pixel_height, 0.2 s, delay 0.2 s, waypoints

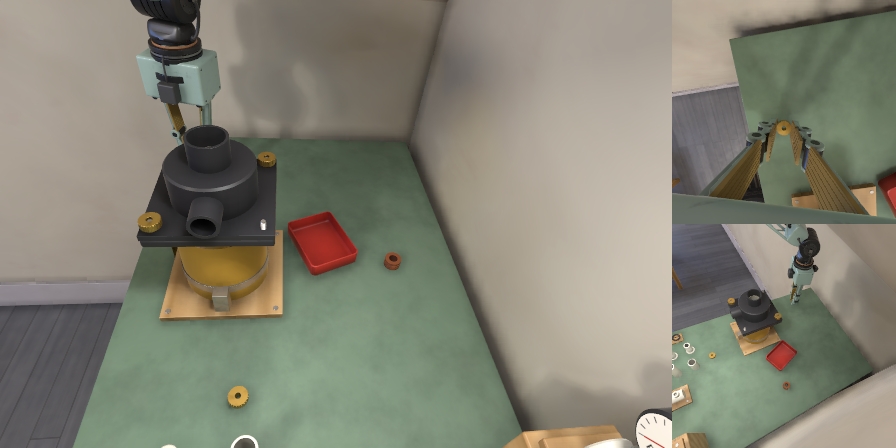R -262 530 713, 0 100 0, 98 0 -20, 26. Camera 581, 7 70 71, 100 -9 0

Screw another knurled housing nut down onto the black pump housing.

R189132144499432500474
